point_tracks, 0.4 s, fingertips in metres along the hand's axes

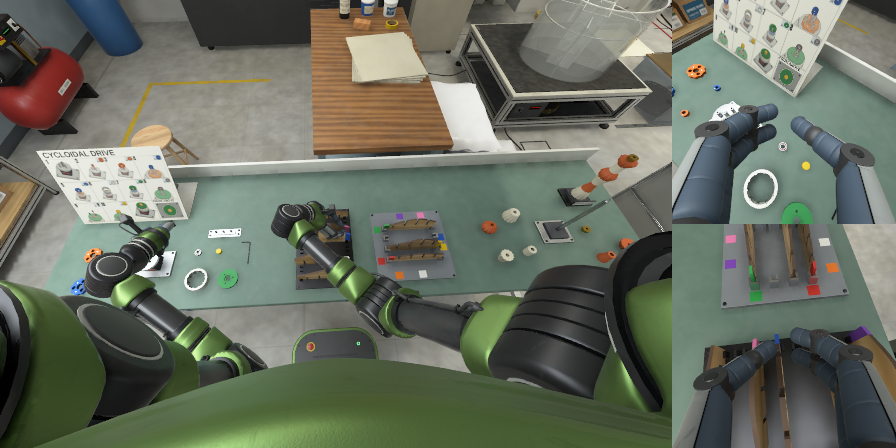R 13 15 883, 68 38 63, 0 86 -51, 13, tips 0 -16 146, 12 15 147, -12 14 146. L -530 18 742, -48 -23 85, 78 -55 29, 13, tips 0 15 145, 12 -14 146, -12 -14 146. Base. Camera 921, 0 -47 -89
0: (313.7, 213.7, 0.807)
1: (338.7, 223.2, 0.891)
2: (338.8, 231.4, 0.874)
3 thumb: (0.000, -0.016, 0.146)
4 index: (0.012, 0.015, 0.147)
5 middle: (-0.012, 0.014, 0.146)
10: (149.2, 240.9, 0.640)
11: (160.8, 225.9, 0.746)
12: (149.9, 232.1, 0.737)
13 thumb: (0.000, 0.015, 0.145)
14 index: (0.012, -0.014, 0.146)
15 middle: (-0.012, -0.014, 0.146)
base: (0.000, 0.000, 0.000)

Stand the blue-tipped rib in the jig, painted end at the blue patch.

0: (294.4, 213.5, 0.811)
1: (320.7, 222.8, 0.897)
2: (320.5, 230.9, 0.880)
4 index: (0.012, 0.014, 0.147)
10: (149.1, 241.0, 0.640)
11: (160.8, 225.9, 0.746)
12: (149.8, 232.1, 0.737)
13 thumb: (0.000, 0.016, 0.145)
